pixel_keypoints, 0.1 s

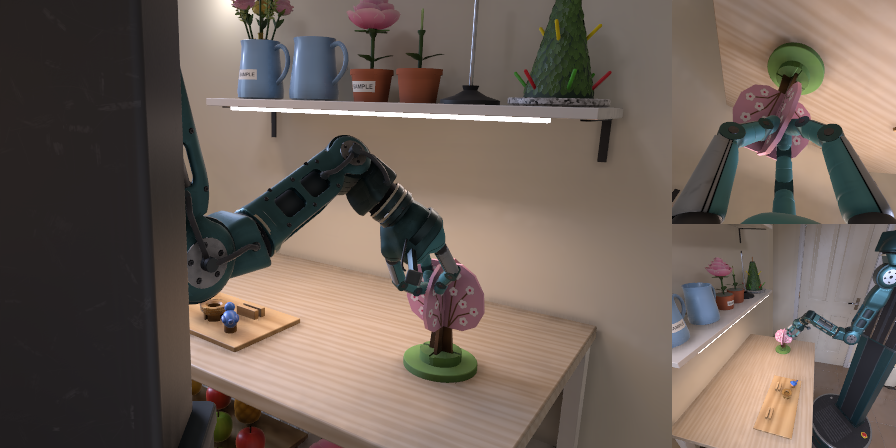R 145 92 857, 35 70 62, -79 -14 59, 1, tips 0 -13 153, 6 3 149, -5 3 150. Base. Camera 1273, 2 -98 -22

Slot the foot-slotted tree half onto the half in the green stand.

R572507500597590502588587499t500499500i501500500m499500500 B500500500
